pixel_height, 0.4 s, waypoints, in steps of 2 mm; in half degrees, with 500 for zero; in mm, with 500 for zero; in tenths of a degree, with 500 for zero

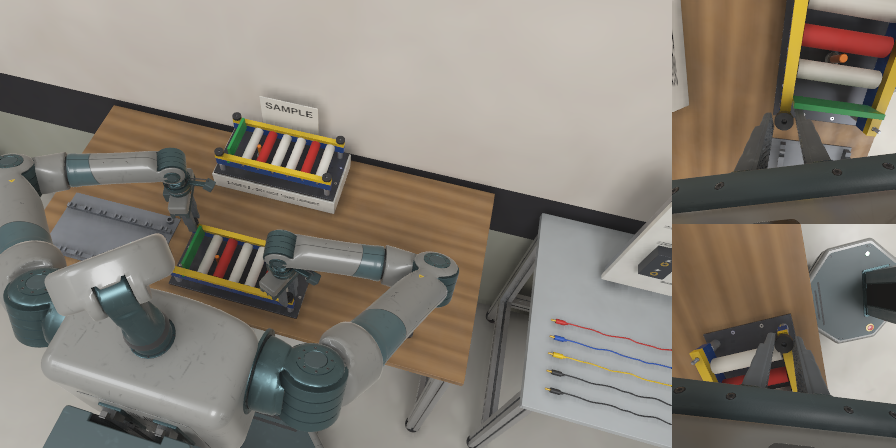R -109 1339 588, 0 100 0, -61 0 -79, 27. L -386 1340 817, 1 100 0, 1 0 -100, 33. Base. Camera 2235, 1 86 52, 100 -1 0

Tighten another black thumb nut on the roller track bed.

R287296448500492500515 L193220447500584500467 B500500500
